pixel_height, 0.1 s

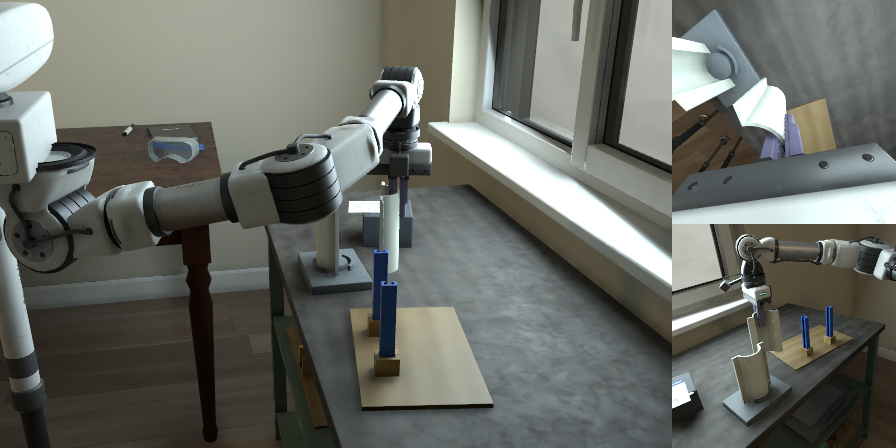R 112 433 1209, 1 100 0, 100 -1 -8, 5. Base. Camera 609, 0 36 93, 100 0 0

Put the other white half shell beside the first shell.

R378201175501479501495 B500500500
